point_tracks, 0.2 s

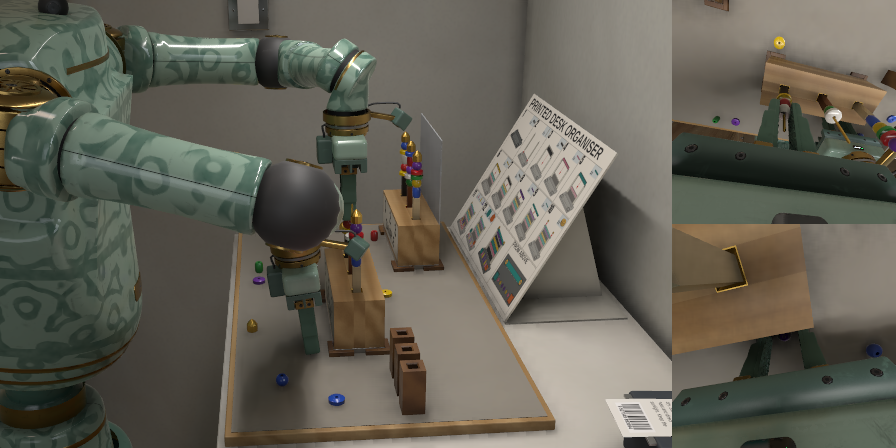R -36 161 1271, 13 93 35, 9 34 -94, 32. L 19 -21 1360, 2 94 34, 8 34 -94, 13. Camera 1412, -1 -94 -34
0: (297.2, 259.1, 1.230)
1: (308.6, 328.9, 1.296)
2: (310.8, 345.7, 1.247)
10: (346.1, 131.0, 1.320)
11: (348.5, 212.3, 1.345)
12: (346.6, 205.3, 1.376)

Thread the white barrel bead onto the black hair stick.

0: (297.1, 259.0, 1.230)
1: (308.6, 328.8, 1.296)
2: (310.8, 345.6, 1.247)
10: (346.2, 131.3, 1.319)
11: (348.2, 211.2, 1.351)
12: (347.0, 206.9, 1.369)
